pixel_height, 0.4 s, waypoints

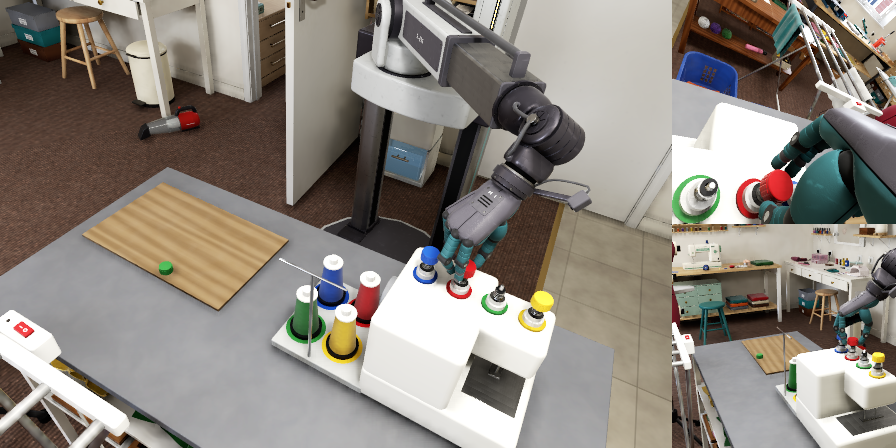R 239 521 519, 1 100 0, -87 1 -50, 31, tips 15 22 122, 24 68 123, 6 69 122, -8 29 65, -17 31 57. Base. Camera 798, 4 65 76, 100 -6 0

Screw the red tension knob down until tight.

R466265278498400501504t500500500i500505500m500504500r499502512l500501512 B500500500
